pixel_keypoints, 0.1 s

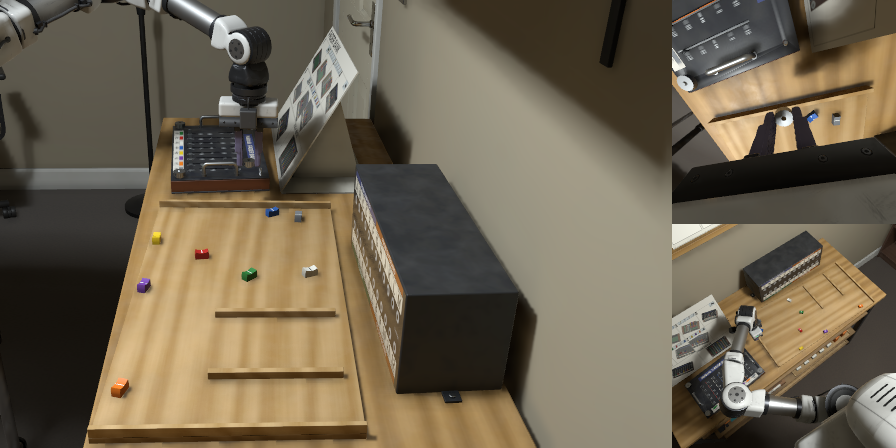R -172 -128 1491, -5 89 44, 100 2 9, 24. Base. Camera 1462, 5 -89 -45

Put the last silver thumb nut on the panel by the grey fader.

R418307523413393521423391524 B500500500
